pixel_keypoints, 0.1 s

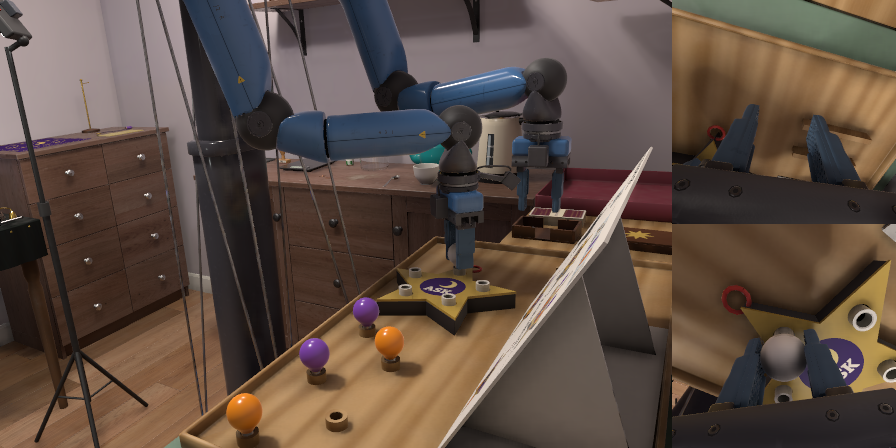R 215 58 979, 7 96 29, 17 27 -95, 39. L 378 -38 1041, 7 96 28, 88 8 -46, 48. Base. Camera 417, -7 -96 -29

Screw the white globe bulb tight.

R621449500615539505628559495 L703372500 B500500500
